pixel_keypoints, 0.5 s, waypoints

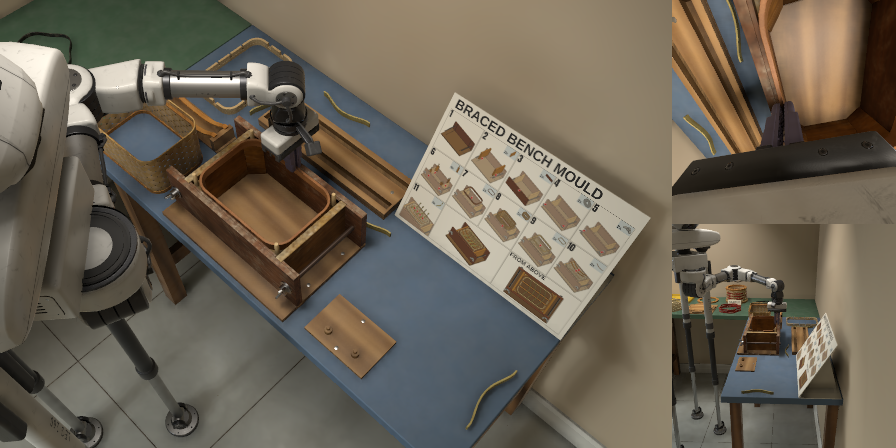R -86 -122 1422, 0 54 84, -69 61 -39, 4. Base. Camera 1264, -1 -54 -84

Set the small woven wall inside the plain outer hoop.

R453347497464397499449415494 B500500500
